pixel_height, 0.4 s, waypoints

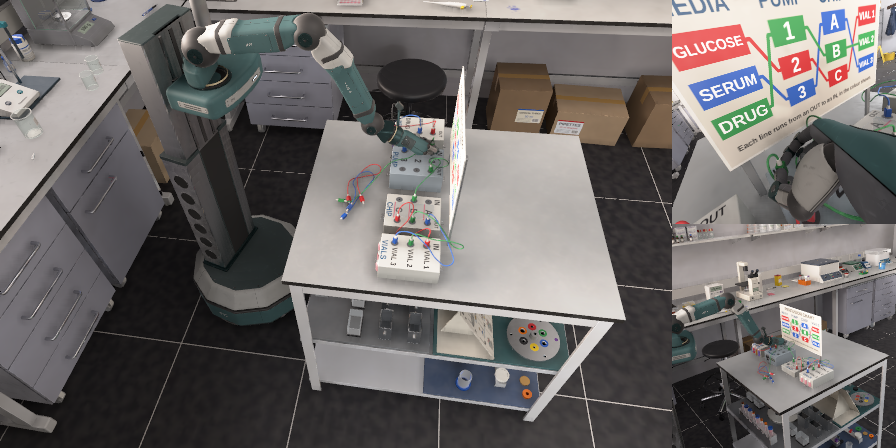R 284 1071 1248, 69 56 46, 53 5 -85, 1, tips 18 35 106, 19 56 109, 6 45 63. Base. Camera 1173, -4 76 65, 100 5 0

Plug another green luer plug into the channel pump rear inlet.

R433148092497499499499t501517490i502483489m500500500 B500500500
